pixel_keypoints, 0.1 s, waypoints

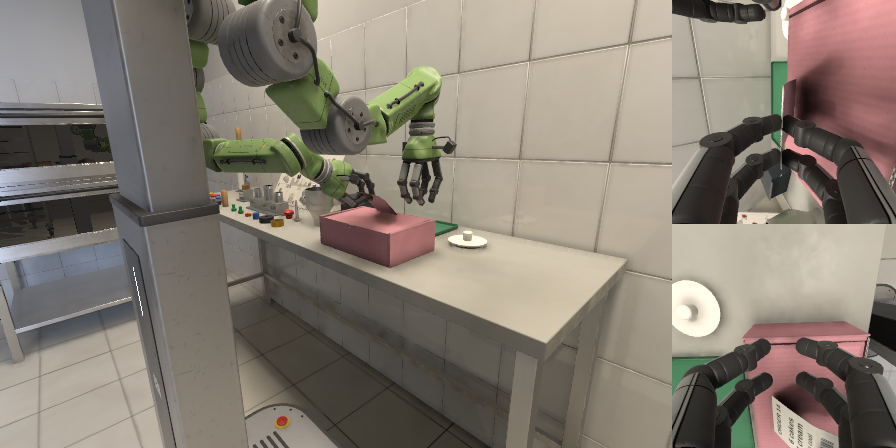R 208 -65 845, 4 97 26, -77 20 -60, 22, tips 18 -19 147, 18 19 146, -18 19 147, -18 -19 147. L 77 -77 917, 69 30 66, -34 94 -7, 0, tips 18 3 145, 18 -8 146, -18 -8 145, -18 4 145. Base. Camera 315, -4 -97 -26

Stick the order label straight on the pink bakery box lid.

R568388559573456558561460555t500500500i500500500m500501500r500500501 L495440504524473502527462502t500495498i500512494m500511495r500493497 B500501500
